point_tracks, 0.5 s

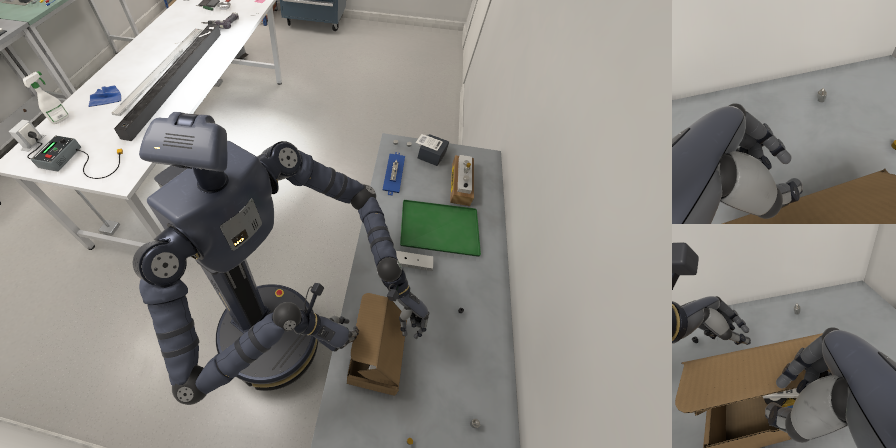R 42 298 1056, 43 7 90, 73 55 -39, 8, tips 15 30 124, 15 63 125, 6 44 74, -10 40 66, -21 39 60. L 233 341 1120, -13 93 35, -98 -18 12, 8, tips 15 -31 124, 15 -64 125, 7 -43 74, -10 -40 66, -21 -39 59. Base. Camera 2126, 1 -59 -81
0: (331.6, 332.5, 0.948)
1: (345.9, 321.1, 1.062)
2: (353.1, 327.5, 1.051)
3: (0.015, 0.030, 0.124)
4: (0.015, 0.063, 0.125)
5: (0.006, 0.044, 0.074)
6: (-0.010, 0.040, 0.066)
7: (-0.021, 0.039, 0.060)
10: (418.1, 299.6, 1.078)
11: (405.5, 331.6, 1.122)
12: (414.5, 333.6, 1.118)
13: (0.015, -0.031, 0.124)
14: (0.015, -0.064, 0.125)
15: (0.007, -0.043, 0.074)
16: (-0.010, -0.040, 0.066)
17: (-0.021, -0.039, 0.059)
base: (0.000, 0.000, 0.000)

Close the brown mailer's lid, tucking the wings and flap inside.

0: (332.6, 332.4, 0.948)
1: (346.8, 321.0, 1.062)
2: (354.0, 327.4, 1.051)
4: (0.015, 0.063, 0.126)
6: (-0.010, 0.041, 0.065)
10: (417.1, 300.1, 1.082)
11: (404.6, 332.0, 1.125)
12: (413.6, 334.0, 1.122)
14: (0.015, -0.063, 0.125)
15: (0.007, -0.044, 0.073)
16: (-0.010, -0.040, 0.065)
